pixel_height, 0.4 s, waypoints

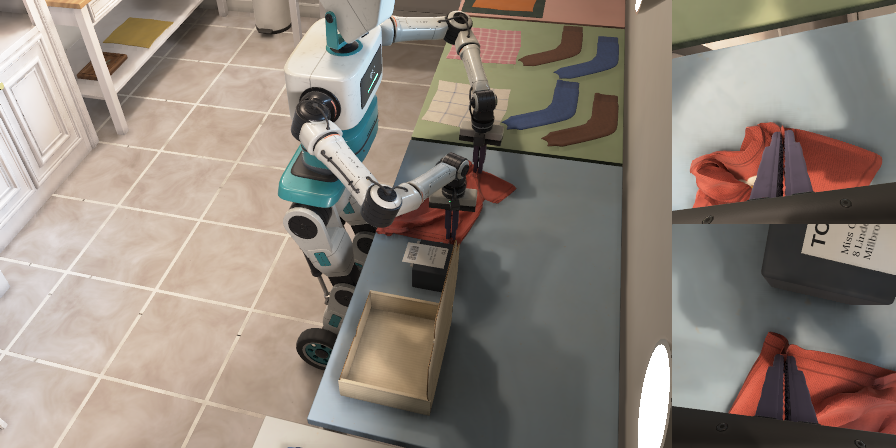R 241 1435 1423, 1 100 0, -97 1 23, 4. L 364 1434 1717, 0 100 0, 94 0 -33, 4. Base. Camera 1452, -5 69 72, 100 7 0

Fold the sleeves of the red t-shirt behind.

R452231030500500501502 L478164031500500501501 B500500500
